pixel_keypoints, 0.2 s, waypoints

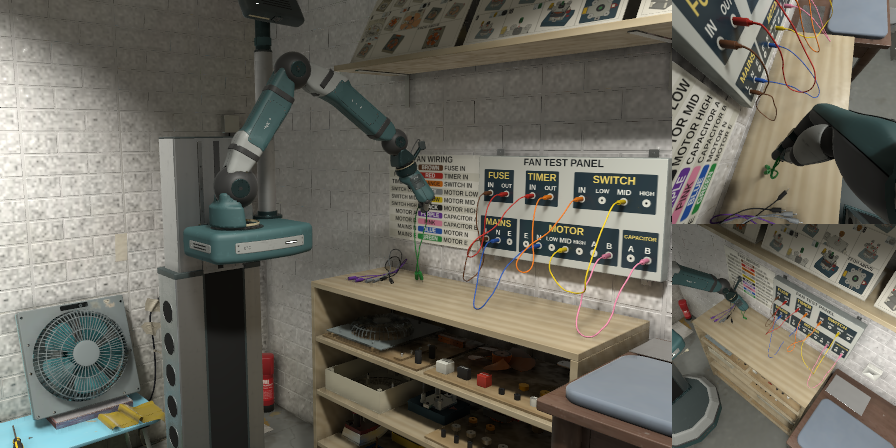R 270 -48 1834, 17 58 80, 48 66 -58, 0, tips 8 49 123, 18 41 122, 6 46 62. Base. Camera 457, -1 -99 -14

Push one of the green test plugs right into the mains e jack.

R587467452587501455593511451t508509497i501494497m500499501 B500500501
